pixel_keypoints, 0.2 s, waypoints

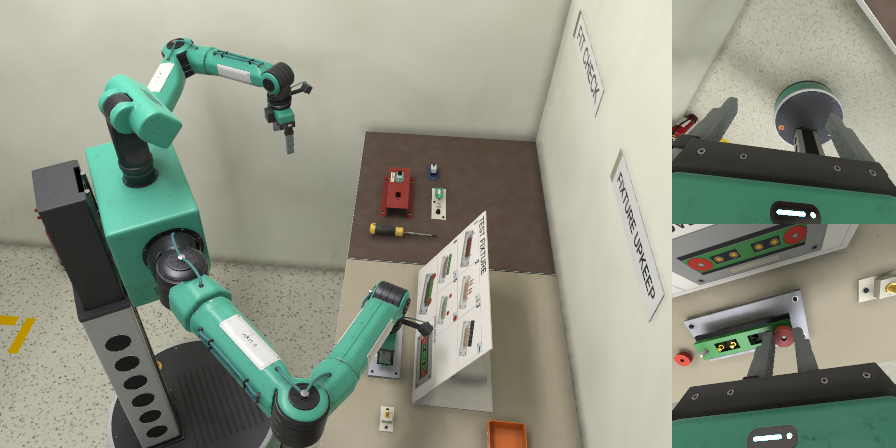R 123 317 1609, 1 71 71, -20 70 -69, 24. L -158 -257 1953, 1 70 71, 39 65 -65, 110. Base. Camera 1437, -2 -70 -71

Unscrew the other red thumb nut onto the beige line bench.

R551646500546682497551698503 L444321500454389500440353500 B500500500
